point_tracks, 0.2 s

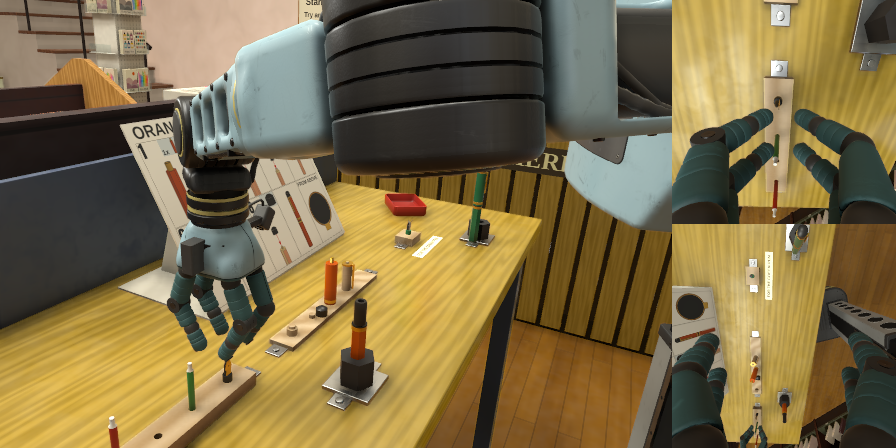R 210 -234 874, -4 94 34, 91 18 -38, 112, tips 19 -66 131, 19 66 131, -19 66 131, -19 -66 131. L -122 120 567, -4 94 34, 89 19 -41, 18, tips 19 17 131, 19 -17 131, -19 -17 131, -19 17 131. Base. Camera 397, 4 -94 -34
0: (470.1, 4.7, 0.833)
1: (422.4, 79.7, 0.899)
2: (501.4, 85.7, 0.849)
3: (0.019, -0.066, 0.131)
4: (0.019, 0.066, 0.131)
5: (-0.019, 0.066, 0.131)
6: (-0.019, -0.066, 0.131)
10: (218.3, 230.3, 0.526)
11: (236.8, 338.8, 0.559)
12: (208.6, 329.3, 0.575)
13: (0.019, 0.017, 0.131)
14: (0.019, -0.017, 0.131)
15: (-0.019, -0.017, 0.131)
16: (-0.019, 0.017, 0.131)
base: (0.000, 0.000, 0.000)

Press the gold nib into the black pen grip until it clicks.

0: (470.2, 4.8, 0.833)
1: (422.6, 79.7, 0.899)
2: (501.5, 85.7, 0.849)
10: (210.7, 252.5, 0.532)
11: (228.9, 358.5, 0.566)
12: (201.5, 348.1, 0.582)
